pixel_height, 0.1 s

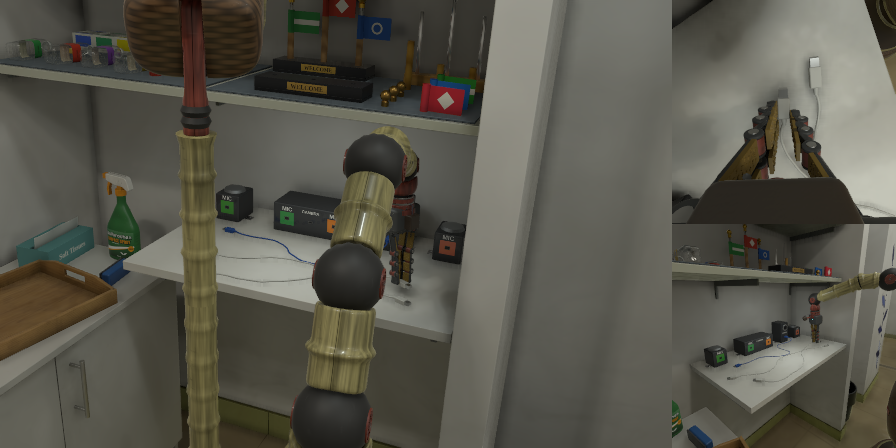R 191 729 1518, 6 100 -7, -73 -1 -68, 15. Base. Camera 770, 2 37 93, 100 -5 0

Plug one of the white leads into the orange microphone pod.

R402269043501463500485 B500500500
